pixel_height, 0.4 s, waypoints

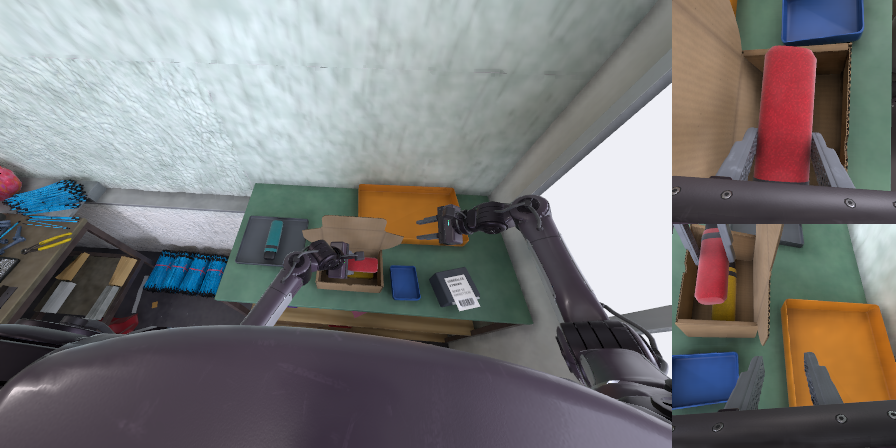R 278 645 388, -57 77 29, 7 -31 95, 40. L 49 753 316, 43 87 25, -7 31 -95, 52. Base. Head 6 57. Camera 875, 0 84 54, 100 0 0

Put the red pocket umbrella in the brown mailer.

R420229230 L349263095480500502490 B500500500 E500500
